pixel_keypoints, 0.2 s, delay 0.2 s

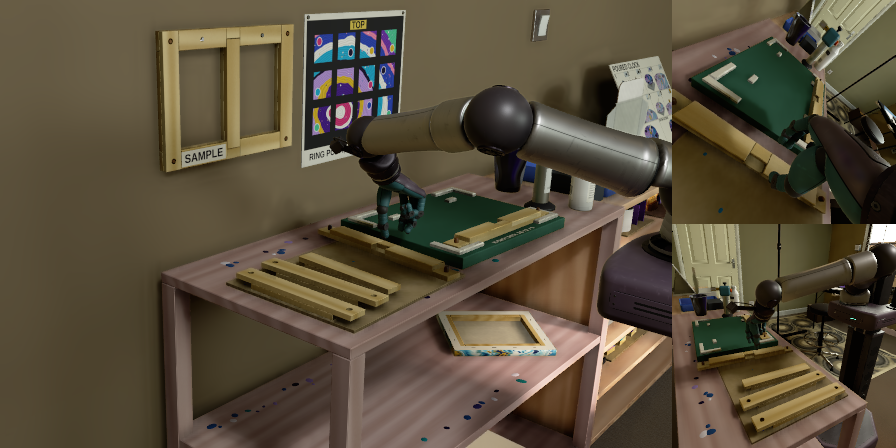R 119 10 1665, -3 95 32, 70 -20 69, 44, tips 15 18 124, 24 76 125, 7 77 125, -10 40 66, -21 39 60. Base. Camera 584, 3 -95 -31

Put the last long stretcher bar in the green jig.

R558424499544515499566505499t500500500i500500500m500500500r500500499l500500500 B500500500
